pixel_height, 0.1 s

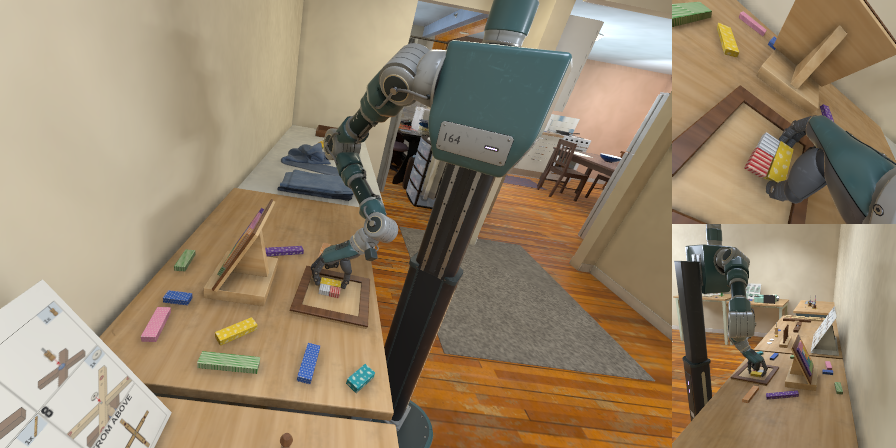R 73 552 733, 0 100 1, -99 0 12, 58, tips 14 9 125, 24 82 125, 7 82 126, -10 43 56, -22 41 51. Base. Camera 577, 7 44 89, 99 -16 0

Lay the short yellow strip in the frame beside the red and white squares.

R330279033500500500505t500497500i500503500m500503500r501500500l500500500 B500500500
